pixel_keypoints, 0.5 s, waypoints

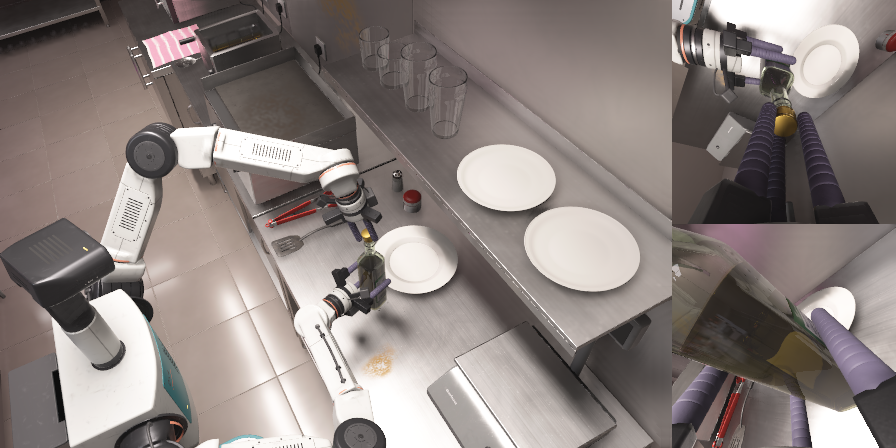R 103 137 1552, 67 -48 57, 75 45 -49, 87. L 79 24 1390, 32 58 75, 19 -81 55, 31. Camera 1406, -10 -66 -74

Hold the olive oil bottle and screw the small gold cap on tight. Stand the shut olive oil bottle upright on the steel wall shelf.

R508606499522558497548583500 L522470504533506502531524505
